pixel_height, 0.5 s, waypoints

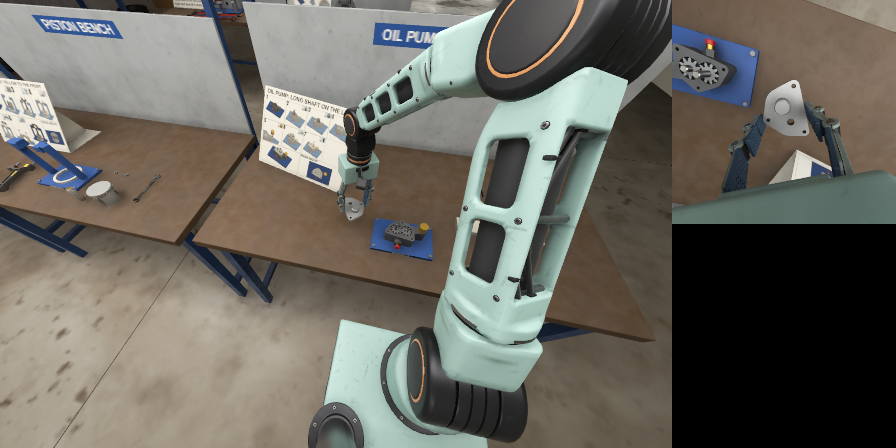R 59 555 474, 0 100 0, -95 0 -30, 69. Base. Camera 671, 0 82 58, 100 0 0

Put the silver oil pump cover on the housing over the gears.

R396210128499415500491 B500500500
